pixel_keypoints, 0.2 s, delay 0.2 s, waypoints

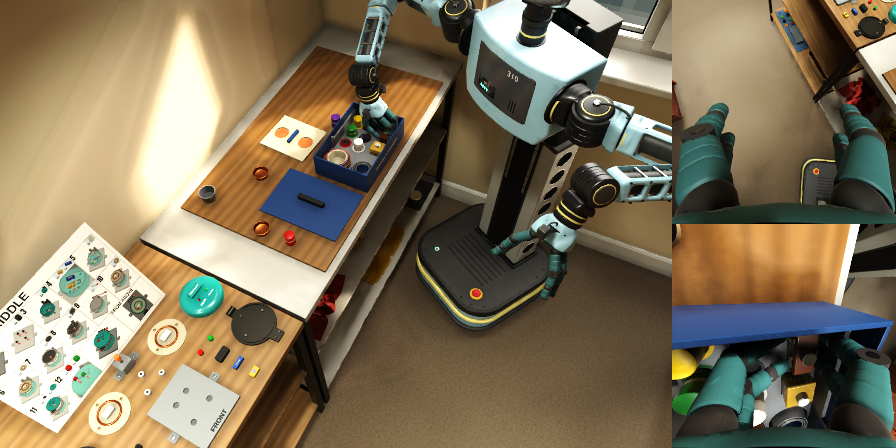R 144 -297 1746, 29 64 71, 84 18 -51, 32, tips 19 -4 130, 19 44 131, -19 42 131, -19 -2 127. L 393 96 1124, -44 77 47, -59 -64 50, 112, tips 19 66 131, 19 -66 131, -19 -66 131, -19 66 131. Base. Camera 1316, -7 -57 -82

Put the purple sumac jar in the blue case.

R534303480537348480549349482t500500500i500500500m500499500r500499500 L722501500663536500711600500 B500500500
